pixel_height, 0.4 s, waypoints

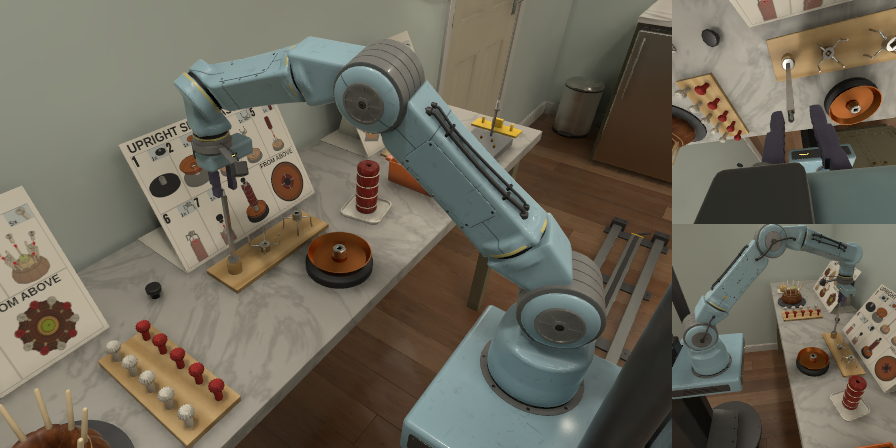R -218 499 781, -1 100 -1, 62 1 79, 26. Base. Camera 722, 0 60 80, 100 -1 0

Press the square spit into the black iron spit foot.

R223207179500500499500
